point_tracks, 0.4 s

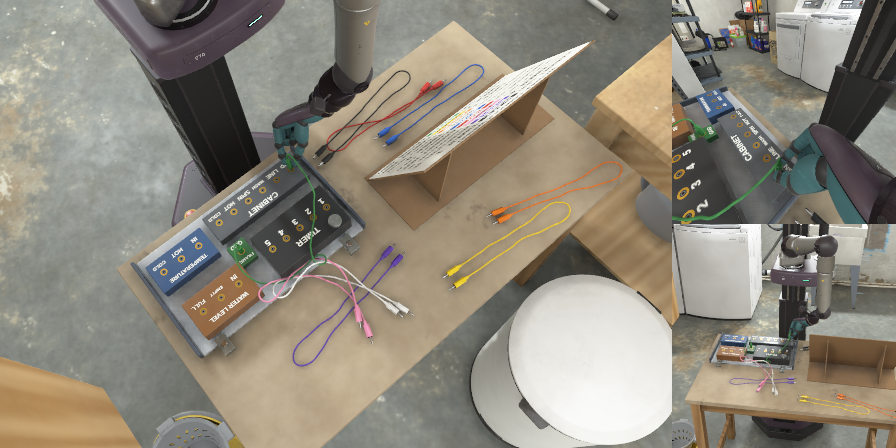R -97 -135 1242, -8 83 55, -93 -26 25, 0, tips 14 37 125, 16 58 127, 7 45 63, -10 43 56, -22 41 51. Base. Camera 1149, -5 -38 -92
0: (291.2, 104.9, 1.176)
1: (293.2, 159.7, 1.240)
2: (284.5, 157.5, 1.245)
3: (0.014, 0.037, 0.125)
4: (0.016, 0.058, 0.127)
5: (0.007, 0.045, 0.063)
6: (-0.010, 0.043, 0.056)
7: (-0.022, 0.041, 0.051)
base: (0.000, 0.000, 0.000)

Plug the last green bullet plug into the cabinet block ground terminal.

0: (292.5, 103.9, 1.175)
1: (294.4, 158.8, 1.239)
2: (285.7, 156.6, 1.244)
3: (0.014, 0.047, 0.122)
4: (0.017, 0.048, 0.124)
5: (0.007, 0.045, 0.064)
6: (-0.011, 0.043, 0.056)
7: (-0.021, 0.041, 0.051)
